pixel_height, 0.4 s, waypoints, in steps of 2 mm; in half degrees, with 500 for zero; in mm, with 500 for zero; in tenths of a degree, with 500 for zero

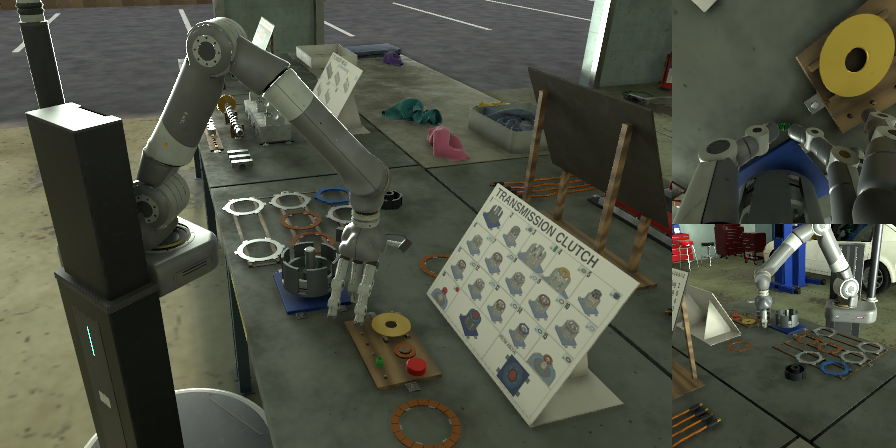R 60 724 1087, -2 100 -4, -38 -5 -92, 11, tips 0 -19 174, 30 106 170, 0 16 175, -30 105 171. Base. Camera 1601, 0 45 89, 100 0 0

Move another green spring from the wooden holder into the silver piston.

R363290437500499500497t500501499i500497501m500498500r500498501 B500500500
